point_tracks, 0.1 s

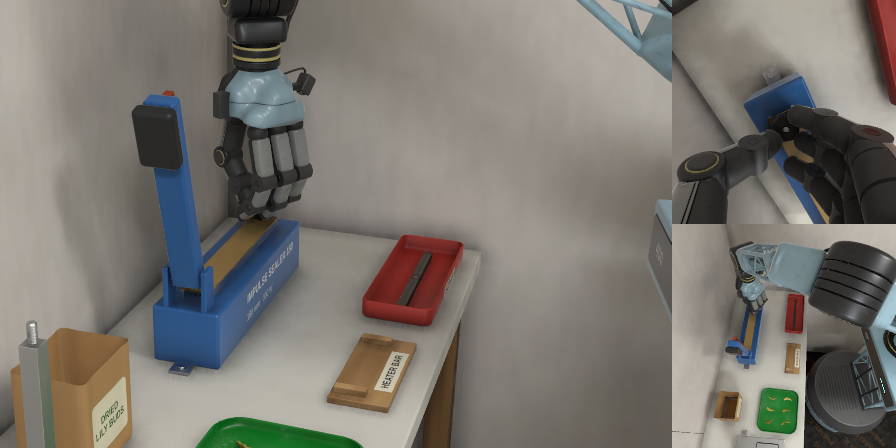R -105 -34 1399, -3 92 38, 72 29 -64, 12, tips 0 -14 174, 30 12 175, 0 21 179, -30 11 176. Base. Camera 1428, 3 -93 -37
0: (255.0, 108.0, 1.354)
1: (246.4, 193.9, 1.409)
2: (262.6, 200.5, 1.389)
3: (0.000, -0.014, 0.174)
4: (0.030, 0.012, 0.175)
5: (0.000, 0.021, 0.179)
6: (-0.030, 0.011, 0.176)
base: (0.000, 0.000, 0.000)

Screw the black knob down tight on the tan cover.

0: (255.9, 110.5, 1.358)
1: (251.2, 197.1, 1.410)
2: (259.7, 201.7, 1.396)
3: (0.000, -0.015, 0.175)
4: (0.030, 0.016, 0.177)
5: (0.000, 0.015, 0.177)
6: (-0.030, 0.014, 0.177)
